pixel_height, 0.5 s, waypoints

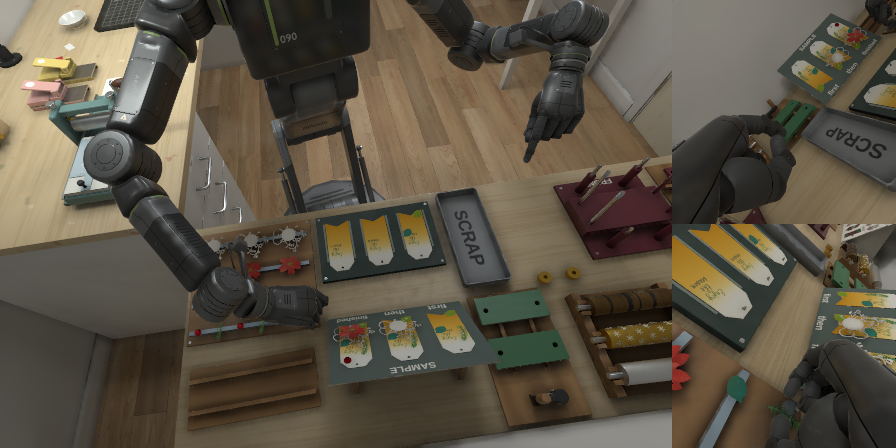R -133 732 218, 3 100 0, 99 -3 11, 8, tips 17 30 106, 18 64 108, 7 43 74, -10 40 66, -22 39 60. L 358 585 515, -9 96 -26, 29 28 92, 0, tips 33 -78 94, 29 -110 122, 6 -40 64, -10 -38 59, -22 -38 55. Base. Camera 747, -8 86 50, 100 9 0

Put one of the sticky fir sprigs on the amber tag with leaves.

R305310005500500500500t500500500i500501500m500500500r500500499l501500499 L532142162500500500500t500500500i500500500m500500500r500500500l500500500 B501500500
